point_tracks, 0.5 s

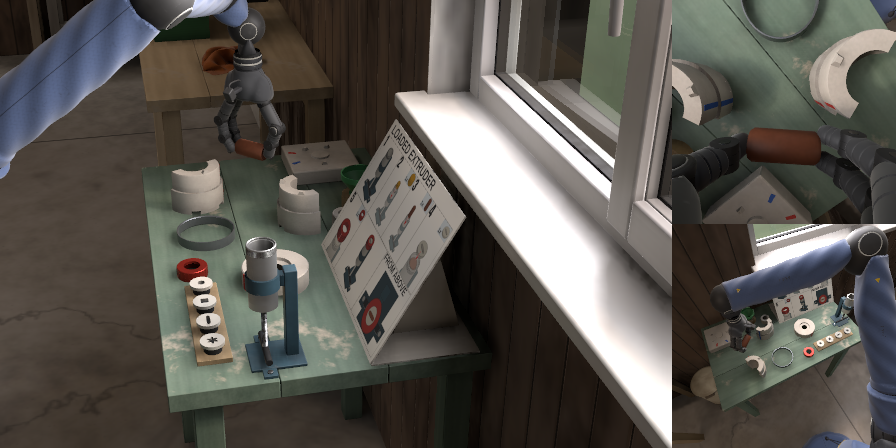R -183 -170 2164, 0 88 47, -85 -24 46, 67, tips 0 -46 177, 15 44 178, -15 44 178. Base. Camera 990, 0 -88 -47
0: (248.2, 91.9, 2.108)
1: (267.1, 148.6, 2.144)
2: (234.3, 140.2, 2.185)
3: (0.000, -0.046, 0.177)
4: (0.015, 0.044, 0.178)
5: (-0.015, 0.044, 0.178)
base: (0.000, 0.000, 0.000)

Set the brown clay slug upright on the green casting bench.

0: (251.8, 105.8, 2.167)
1: (268.7, 159.0, 2.212)
2: (239.4, 154.0, 2.236)
3: (0.000, -0.035, 0.175)
4: (0.015, 0.036, 0.177)
5: (-0.015, 0.035, 0.177)
